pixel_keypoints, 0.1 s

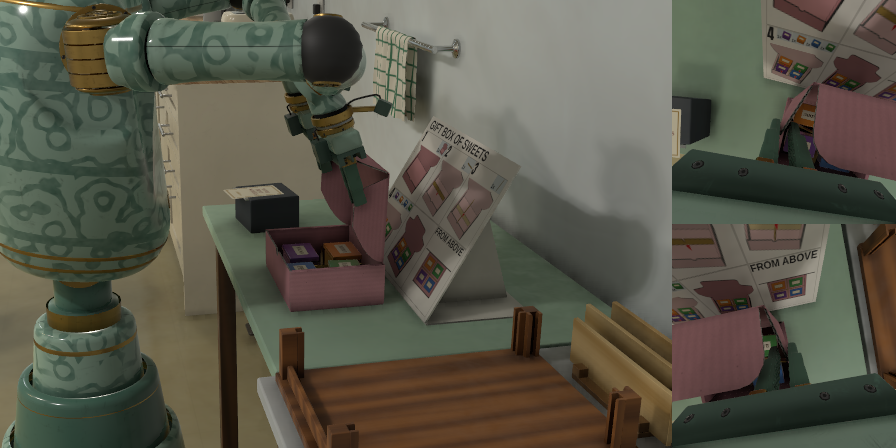R 35 -46 1598, 29 90 32, 26 25 -93, 12. L -22 -113 1814, 26 88 40, 26 34 -90, 13. Base. Camera 1412, 1 -95 -30

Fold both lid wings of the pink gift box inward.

R500359499518456498523461501 L470322501489413502486407499 B500500500
